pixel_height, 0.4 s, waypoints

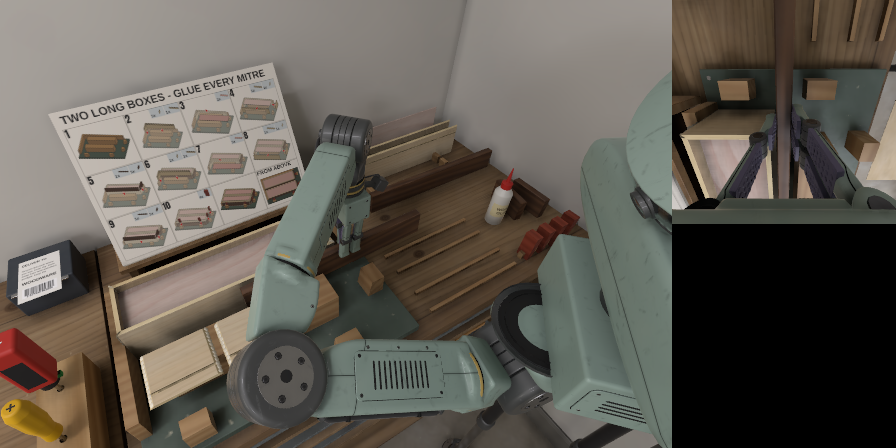R 14 574 509, 0 100 0, 49 0 -87, 18. Base. Camera 693, -1 71 70, 100 1 0

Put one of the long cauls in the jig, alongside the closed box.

R343251086499501501482 B500500500
